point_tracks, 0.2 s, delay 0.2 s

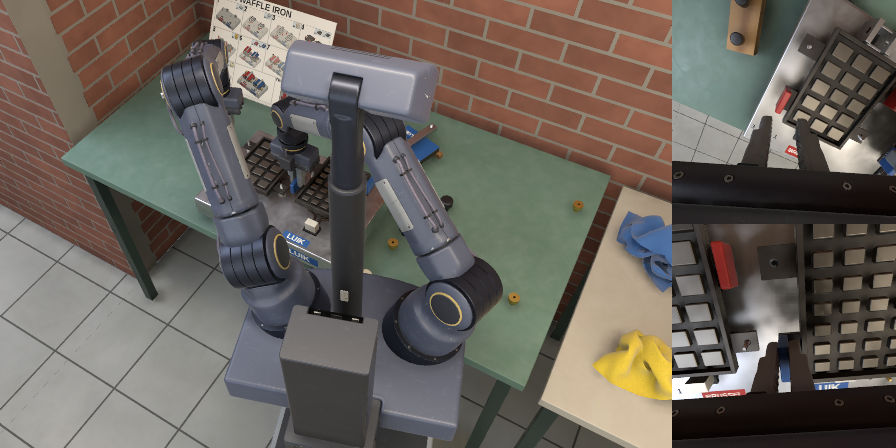R -96 -110 1520, 2 62 79, 87 38 -32, 10. L -281 -239 1529, 1 61 79, 99 10 -8, 24. Base. Camera 2096, -1 -61 -79
0: (293.1, 144.6, 1.426)
1: (291.6, 176.8, 1.525)
2: (301.6, 181.1, 1.516)
10: (216.0, 90.8, 1.434)
11: (232.1, 128.9, 1.527)
12: (215.2, 127.4, 1.531)
base: (0.000, 0.000, 0.000)

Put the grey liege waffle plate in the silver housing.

0: (292.6, 146.1, 1.429)
1: (293.7, 178.9, 1.527)
2: (300.4, 181.7, 1.520)
10: (216.0, 90.8, 1.434)
11: (232.1, 128.9, 1.527)
12: (215.2, 127.4, 1.530)
